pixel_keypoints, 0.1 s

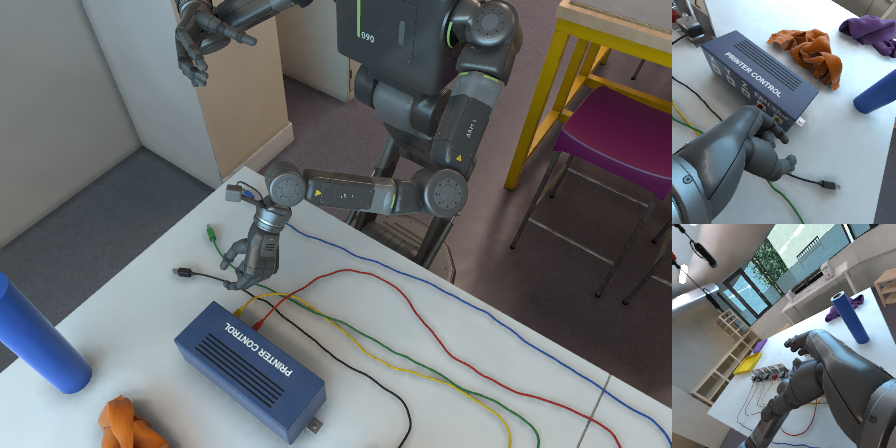R -188 -292 908, 78 57 -25, -60 58 -55, 96, tips 15 -12 123, 21 106 124, 4 106 125, -13 107 122, -28 104 102. L -211 99 1028, -70 39 60, -25 -92 31, 10, tips 16 -28 123, 16 -64 125, 7 -43 73, -10 -40 65, -21 -39 59. Base. Camera 953, -3 -62 -78

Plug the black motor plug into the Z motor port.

R341196500414226500366267500 L420533520384555521385580516t499503501i499495501m500500501r500500500l500500501 B500500500
